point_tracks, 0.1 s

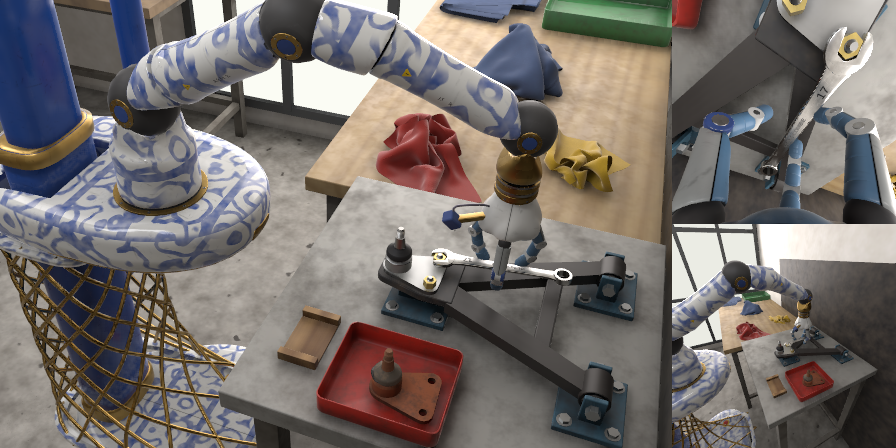R 249 73 1076, 0 78 63, 32 -59 74, 57, tips 0 -23 146, 27 32 147, -27 35 147. Base. Camera 801, 0 -78 -62
0: (511.1, 208.3, 1.000)
1: (494.7, 287.4, 1.047)
2: (502.1, 254.9, 1.104)
3: (0.000, -0.023, 0.146)
4: (0.027, 0.032, 0.147)
5: (-0.027, 0.035, 0.147)
base: (0.000, 0.000, 0.000)

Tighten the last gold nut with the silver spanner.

0: (507.7, 215.4, 0.988)
1: (491.2, 292.1, 1.039)
2: (499.5, 266.4, 1.084)
4: (0.025, 0.014, 0.146)
5: (-0.026, 0.014, 0.146)
